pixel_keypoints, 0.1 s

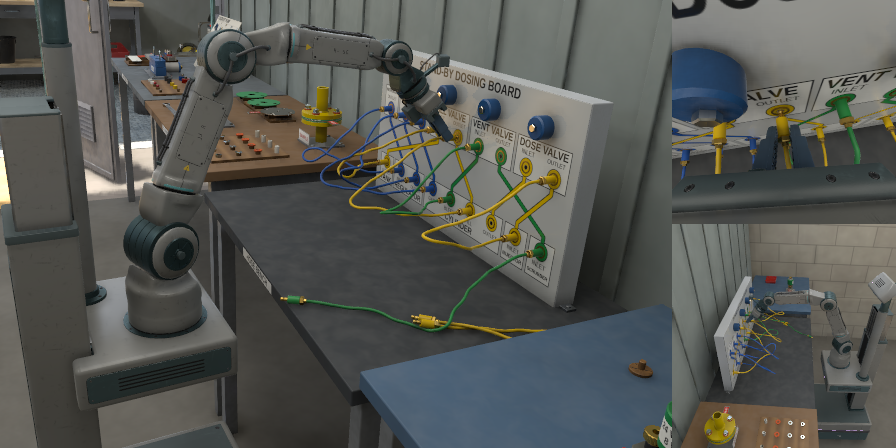R 245 -203 1472, 57 65 49, 33 37 -87, 15. Base. Camera 604, 4 -93 -37

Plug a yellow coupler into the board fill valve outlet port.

R585308504611363500615366509 B500500500
